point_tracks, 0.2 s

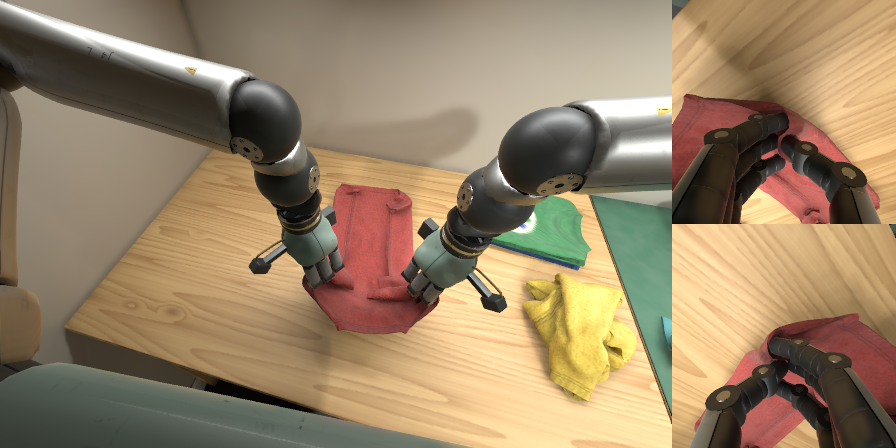R 154 110 511, -10 59 80, -82 40 -40, 0, tips 0 -5 145, 23 -4 144, 0 11 149, -23 -5 144. L -34 83 531, 10 61 78, -60 -59 54, 0, tips 0 6 143, 23 -5 145, 0 -11 147, -23 -4 145. Base. Head 10 52. Camera 600, 0 -61 -79
0: (451.0, 250.4, 0.415)
1: (426.2, 282.7, 0.515)
2: (418.2, 288.2, 0.507)
3: (0.000, -0.005, 0.145)
4: (0.023, -0.004, 0.144)
5: (0.000, 0.011, 0.149)
6: (-0.023, -0.005, 0.144)
10: (304.1, 229.3, 0.437)
11: (313.3, 264.5, 0.536)
12: (319.5, 271.9, 0.525)
13: (0.000, 0.006, 0.143)
14: (0.023, -0.005, 0.145)
15: (0.000, -0.011, 0.147)
16: (-0.023, -0.004, 0.145)
base: (0.000, 0.000, 0.000)
head: (0.173, 0.906)

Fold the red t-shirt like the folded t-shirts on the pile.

0: (456.6, 243.1, 0.413)
1: (431.9, 277.9, 0.512)
2: (422.9, 282.0, 0.505)
3: (0.000, 0.005, 0.140)
4: (0.023, -0.004, 0.145)
5: (0.000, -0.001, 0.144)
10: (301.3, 220.6, 0.436)
11: (309.3, 258.3, 0.535)
12: (316.6, 264.6, 0.526)
13: (0.000, 0.001, 0.141)
15: (0.000, -0.004, 0.145)
16: (-0.023, -0.005, 0.145)
